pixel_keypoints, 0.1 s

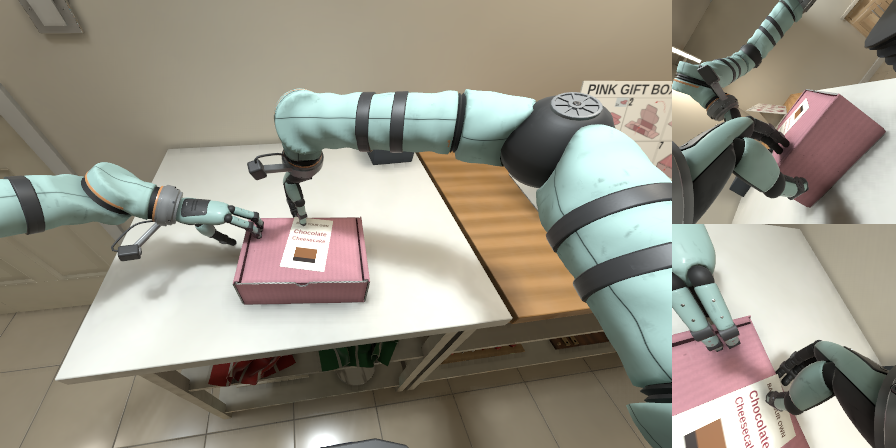R -69 -13 526, 12 90 42, -36 -36 86, 19, tips 12 24 104, 18 56 106, 4 55 105. L -170 24 502, 42 50 76, -91 31 29, 45, tips 13 -11 104, 18 -69 105, 3 -69 105. Base. Head -8 38. Camera 1323, 3 -67 -74

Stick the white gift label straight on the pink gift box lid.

R450396495466494500461485490t500500500i500499500m500500500 L359470519399529511421518522t500500500i499503500m501505500 B500500500
